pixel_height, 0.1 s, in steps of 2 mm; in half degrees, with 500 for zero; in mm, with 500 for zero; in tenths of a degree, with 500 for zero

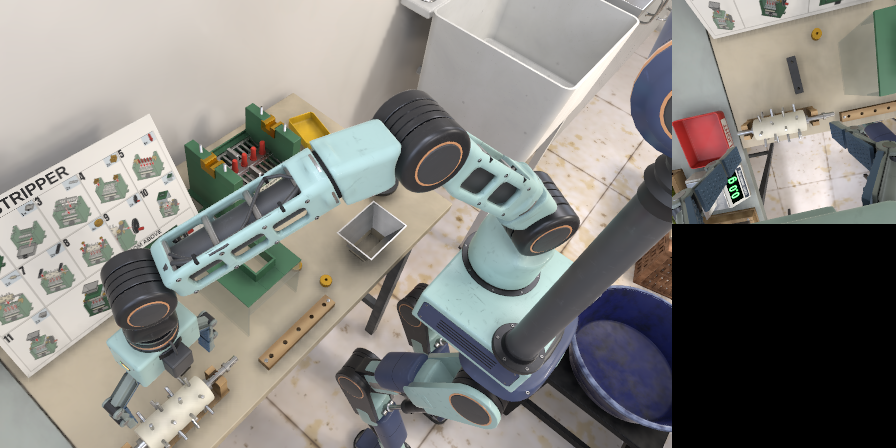R -143 814 291, 0 100 0, 61 0 79, 138. Base. Camera 1749, 11 80 60, 99 -13 0

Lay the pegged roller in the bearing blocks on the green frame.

R168393456499504500500 B500500500
